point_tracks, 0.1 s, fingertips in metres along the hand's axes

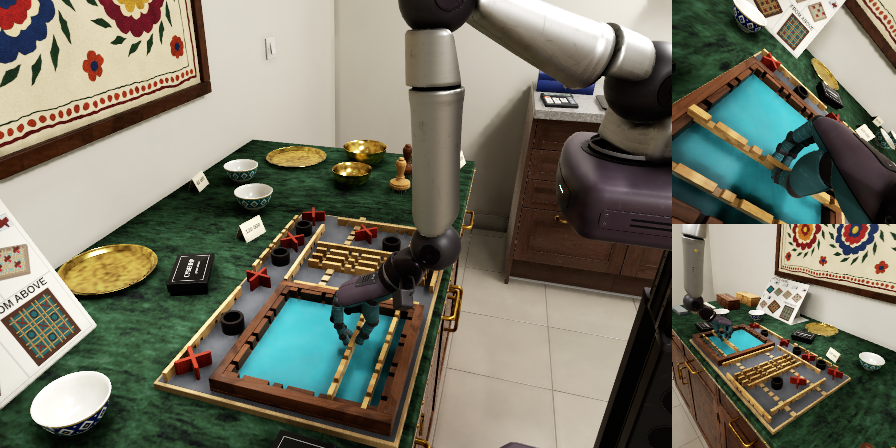R 30 198 894, -4 86 50, -96 -18 23, 4, tips 16 36 124, 24 55 126, 7 55 125, -10 43 56, -22 39 55. Base. Camera 643, -1 -89 -46
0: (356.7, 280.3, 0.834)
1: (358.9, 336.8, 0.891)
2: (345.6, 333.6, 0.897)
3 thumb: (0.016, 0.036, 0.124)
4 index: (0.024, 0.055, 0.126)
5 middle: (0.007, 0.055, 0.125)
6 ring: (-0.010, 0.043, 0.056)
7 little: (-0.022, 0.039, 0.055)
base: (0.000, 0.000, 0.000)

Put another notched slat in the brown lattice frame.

0: (356.7, 278.0, 0.832)
1: (360.5, 335.2, 0.889)
2: (344.2, 331.3, 0.896)
3 thumb: (0.016, 0.032, 0.124)
4 index: (0.024, 0.059, 0.126)
5 middle: (0.007, 0.059, 0.125)
6 ring: (-0.011, 0.043, 0.056)
7 little: (-0.021, 0.040, 0.056)
